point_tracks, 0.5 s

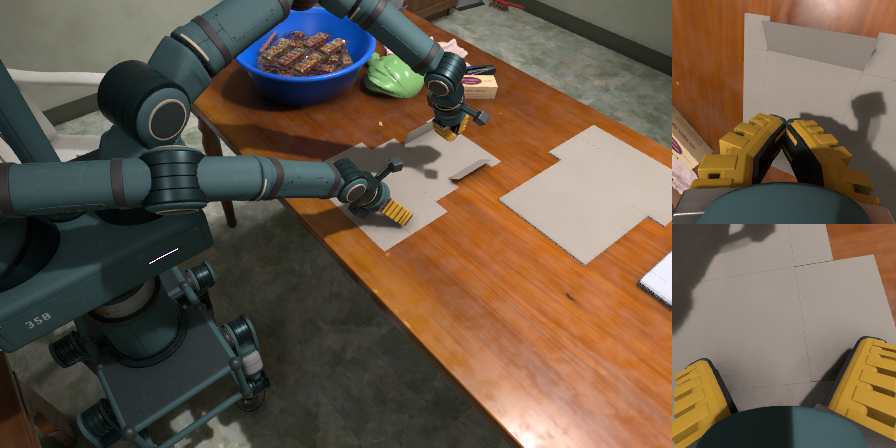R 121 -49 1081, 52 18 83, 62 59 -52, 87. L 280 -224 1123, 29 42 86, -74 67 -8, 0. Camera 793, 0 -65 -76
0: (363.0, 189.1, 0.981)
1: (372.1, 189.0, 1.109)
2: (403.4, 215.3, 1.053)
10: (447.3, 97.4, 1.020)
11: (448.5, 132.6, 1.122)
12: (454.4, 127.2, 1.124)

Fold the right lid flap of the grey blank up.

0: (362.4, 191.2, 0.986)
1: (371.4, 191.0, 1.114)
2: (402.5, 217.2, 1.059)
10: (489.3, 137.0, 0.984)
11: (482.7, 165.9, 1.092)
12: (489.1, 160.5, 1.093)
